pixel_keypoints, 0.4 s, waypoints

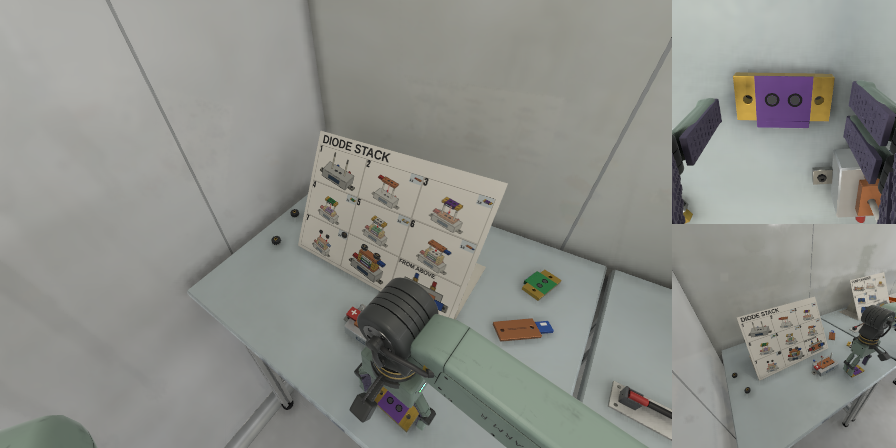R 97 285 528, 11 73 67, -73 -40 56, 90. Base. Camera 612, -11 -73 -67

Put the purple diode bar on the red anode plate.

R558719528580794536536737512 B500500500
